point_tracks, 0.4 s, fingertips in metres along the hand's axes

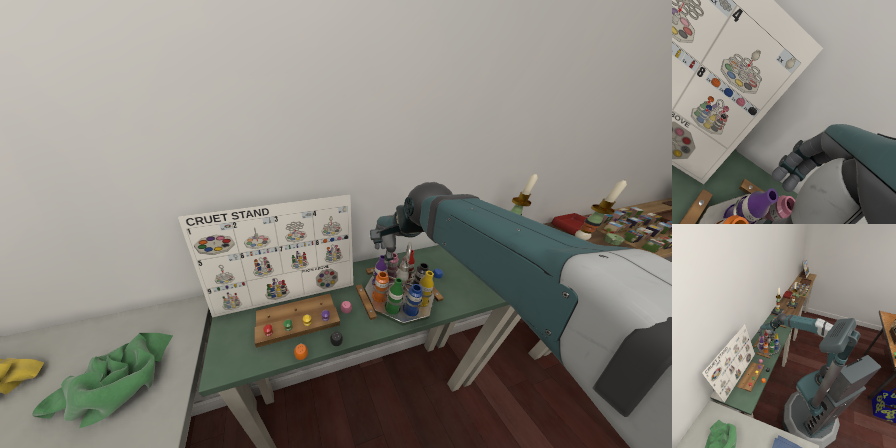R 124 72 584, -1 81 58, -13 -58 81, 40, tips 15 19 124, 24 74 126, 7 74 126. Base. Camera 570, 0 -83 -55
0: (389.7, 211.8, 0.514)
1: (386.3, 258.8, 0.560)
2: (379.4, 243.2, 0.608)
3 thumb: (0.015, 0.019, 0.124)
4 index: (0.024, 0.074, 0.126)
5 middle: (0.007, 0.074, 0.126)
base: (0.000, 0.000, 0.000)

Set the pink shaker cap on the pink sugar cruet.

0: (357.8, 242.0, 0.537)
1: (358.8, 285.2, 0.580)
2: (351.3, 269.0, 0.628)
4 index: (0.024, 0.075, 0.126)
